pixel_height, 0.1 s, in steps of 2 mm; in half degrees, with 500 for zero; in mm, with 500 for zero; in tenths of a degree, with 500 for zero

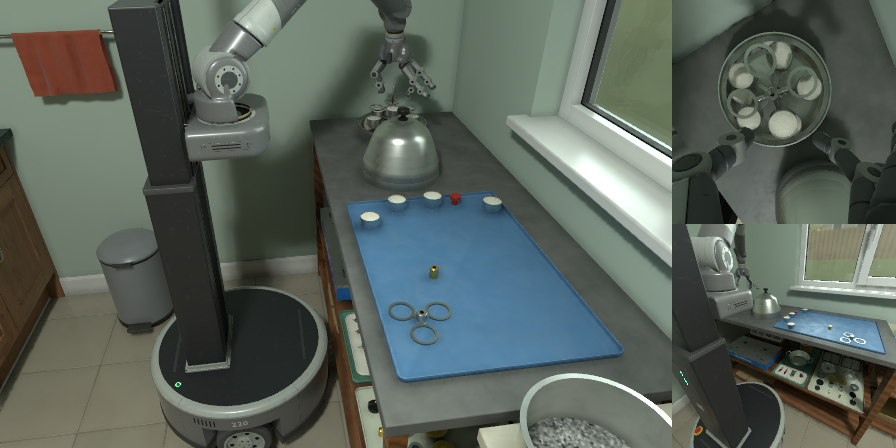R 198 539 1714, 6 99 16, 91 1 -41, 73, tips 0 -49 176, 30 125 157, 0 47 178, -30 121 161. Base. Camera 1508, -1 54 84, 100 2 0

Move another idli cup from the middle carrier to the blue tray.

R395089483501500499501t500499500i500500500m500500500r500503497 B500500500
